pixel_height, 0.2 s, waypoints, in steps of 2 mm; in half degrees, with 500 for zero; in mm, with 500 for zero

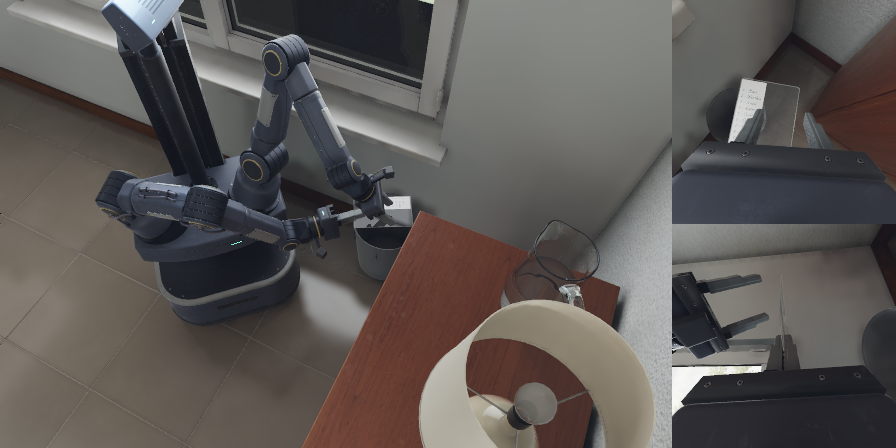R 39 1268 856, 96 -6 29, 7 100 0, 0. L 120 1221 828, 56 83 3, 7 -1 -100, 58. Camera 1808, -2 84 54, 100 3 0

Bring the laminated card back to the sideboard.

R356208294500504499499 L389212316494496498500
